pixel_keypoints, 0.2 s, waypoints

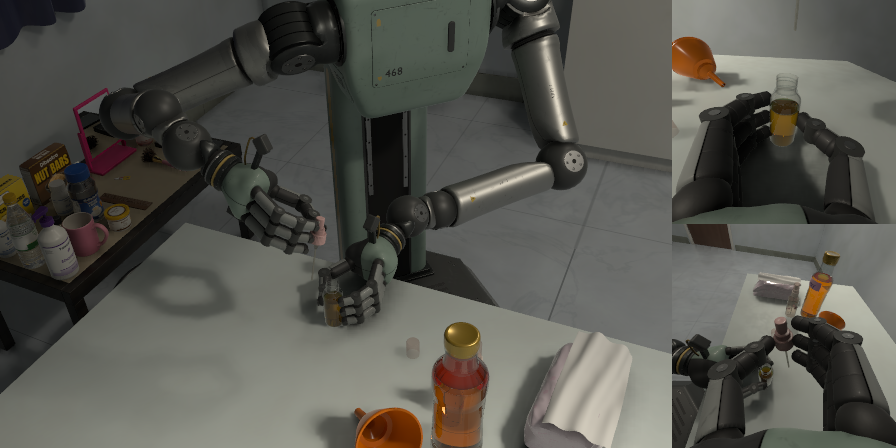R -40 8 1063, 81 55 -20, -45 38 -81, 19, tips 0 -20 145, 23 17 147, 0 17 147, -23 15 146. L 0 128 1170, -56 61 -57, -82 -29 49, 26, tips 0 22 144, 23 -22 146, 0 -22 146, -23 -22 146. Camera 1551, -6 -80 -59

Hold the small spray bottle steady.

R413444519482493509470512518t500502499i500500500m500498500r500500500 L537546500492610497507621503t500472487i500516495m500516495r500516495
